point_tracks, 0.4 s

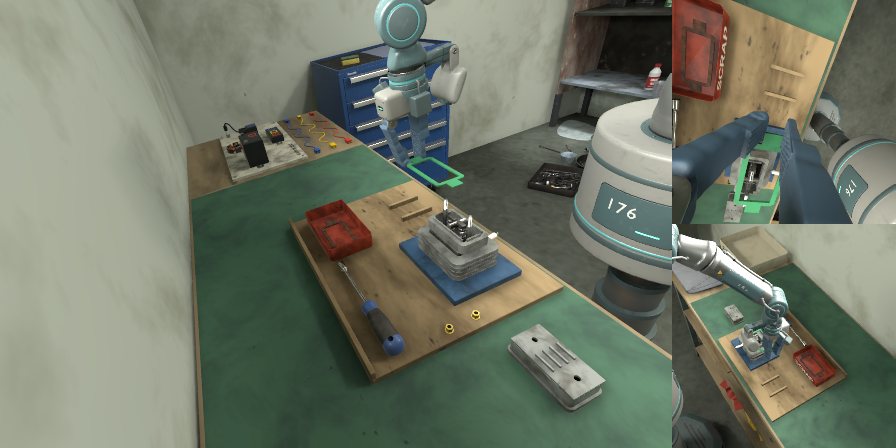R 166 -137 682, 26 76 60, 89 -42 15, 21. Base. Camera 1317, -16 -80 -57
0: (408.7, 97.6, 0.611)
1: (407.9, 159.5, 0.679)
2: (425.0, 151.7, 0.685)
base: (0.000, 0.000, 0.000)

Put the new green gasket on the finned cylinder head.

0: (429.7, 122.1, 0.560)
1: (429.1, 185.4, 0.629)
2: (442.6, 179.0, 0.633)
